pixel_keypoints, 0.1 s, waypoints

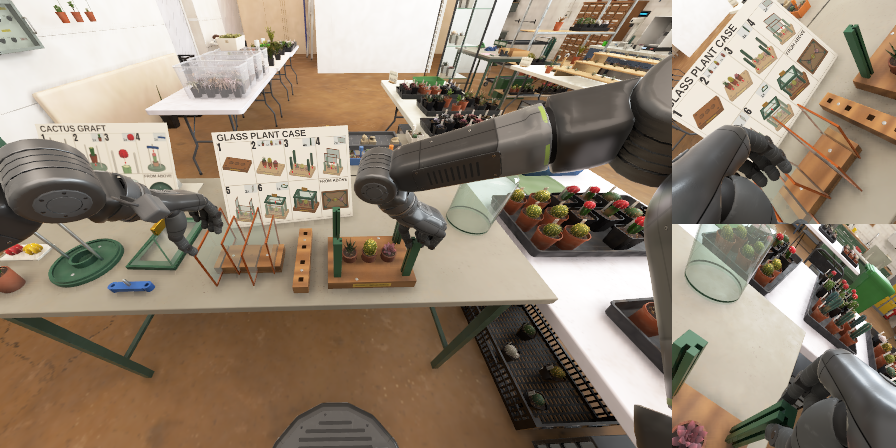R 182 44 512, 5 72 69, 100 -8 1, 4, tips 16 34 124, 16 61 125, 7 45 63, -10 43 56, -22 42 51. L -267 29 453, 0 72 69, -32 66 -68, 48, tips 15 -15 124, 21 -77 126, 4 -78 126, -12 -78 122, -28 -81 109. Base. Head -1 40. Camera 537, 0 -72 -69

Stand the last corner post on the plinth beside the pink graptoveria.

R590467502574529502581528502t500505499i501494498r500500500l500500500 L340447504358536512378506496t500495500i500506500m500506500r500505500l500508500 B499500500 E500500
